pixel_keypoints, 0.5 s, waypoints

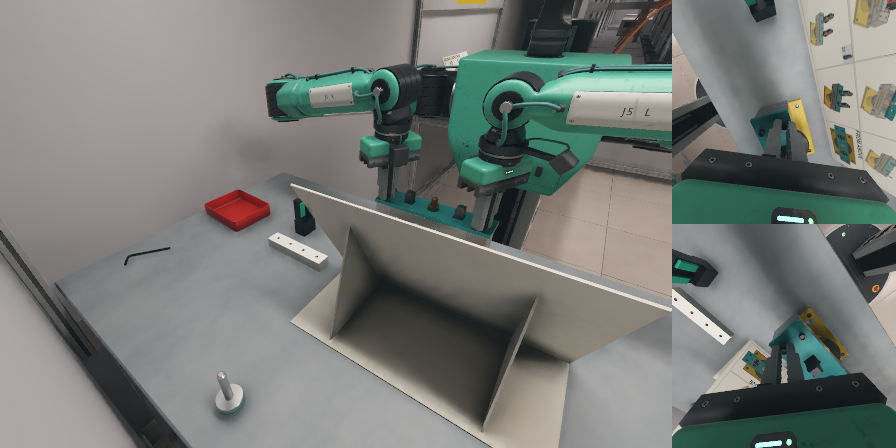R 108 -66 679, 2 83 56, 94 -20 27, 9. L 263 -4 578, 3 84 55, -90 25 -34, 9. Base. Camera 474, -2 -83 -55

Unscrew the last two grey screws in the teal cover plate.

R553369500540455497558449503 L661400499634498495653489504 B500500500
